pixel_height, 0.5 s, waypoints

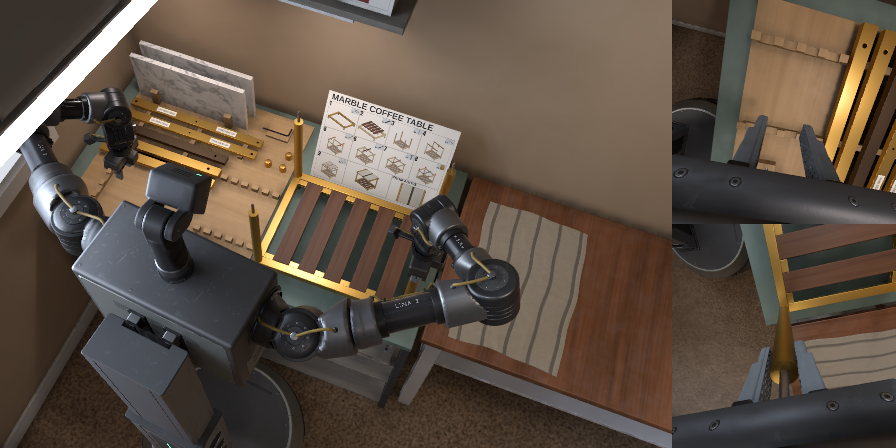R 288 1522 721, 0 100 0, 31 0 95, 26. L -532 1660 1097, -16 99 6, 35 0 94, 38. Base. Camera 1849, 5 87 49, 100 -5 0

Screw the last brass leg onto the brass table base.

R416273317501631500475 L123168189500500500500
